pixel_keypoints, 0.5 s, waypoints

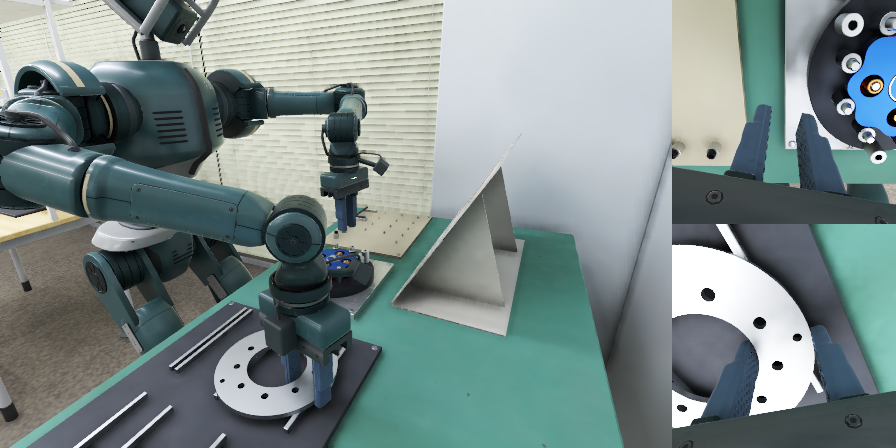R -36 200 449, 3 94 34, 74 21 -64, 42. L 25 -2 806, 5 94 35, -65 30 -70, 22. Base. Camera 363, -3 -94 -35

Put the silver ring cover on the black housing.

R465613500458721493485752507 L499414617499488608501480615 B500500500
